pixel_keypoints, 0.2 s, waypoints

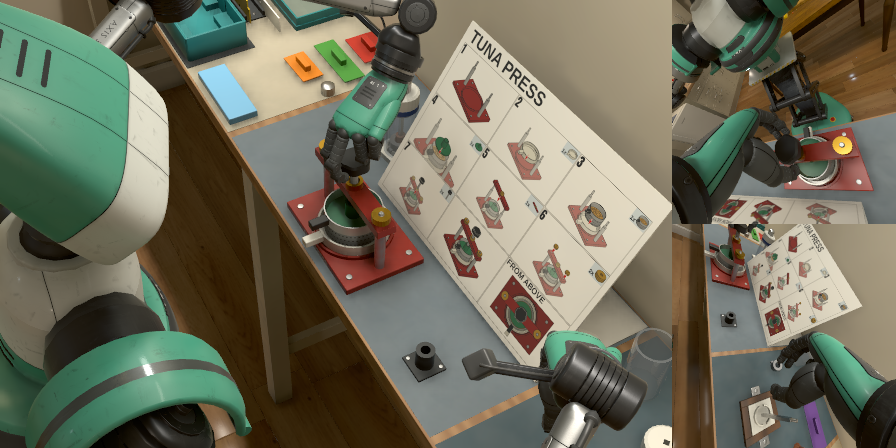R 235 195 1001, 1 68 73, 22 -71 66, 34, tips 15 22 124, 23 71 126, 6 71 125, -10 40 66, -21 39 60. L 27 -91 1282, 2 67 74, 68 -56 49, 49, tips 15 -15 124, 24 -79 125, 7 -79 125, -10 -43 57, -22 -41 52. Base. Camera 1041, -1 -68 -74

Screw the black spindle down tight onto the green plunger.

R732667499711793501714736498t500499500m500500499r500501499l501500499 L517302500523375505511428494t500503500i500499500m500499500r500502507l500502505 B500500500
